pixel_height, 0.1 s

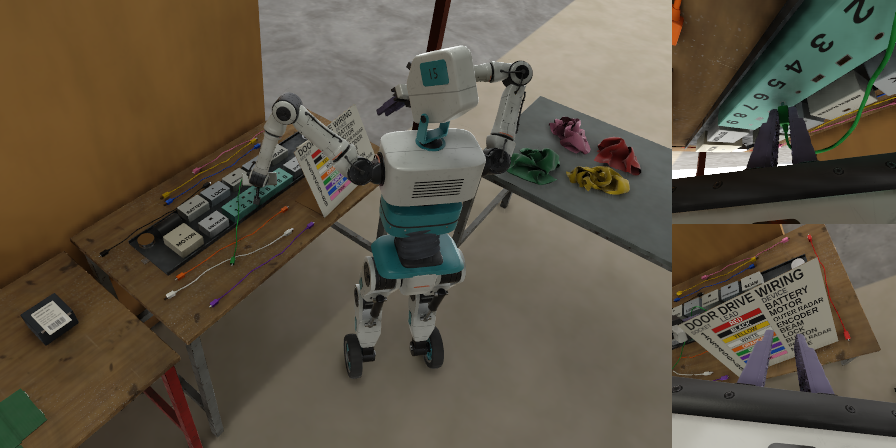R 236 1133 1702, -55 78 32, 80 37 47, 31. L -238 1425 1609, -7 70 71, -100 -1 -10, 14. Base. Camera 1496, 3 72 70, 100 -5 0

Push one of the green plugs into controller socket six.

R383111363 L260182064498500499486 B500500500
